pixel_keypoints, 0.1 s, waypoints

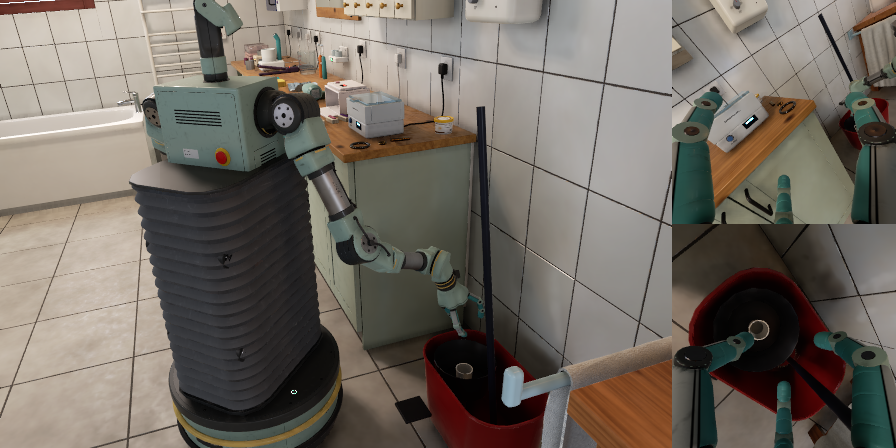R 394 296 1567, 46 79 40, 55 10 -83, 77, tips 0 -46 147, 40 23 147, -40 23 147. L -194 -350 1767, 97 10 -21, -23 44 -87, 142, tips 0 82 147, 71 -41 147, -71 -41 147. Camera 1318, -6 -91 -41

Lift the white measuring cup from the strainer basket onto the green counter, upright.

R613615509615650511641665507t500501499i500500500m500500500 L411358508
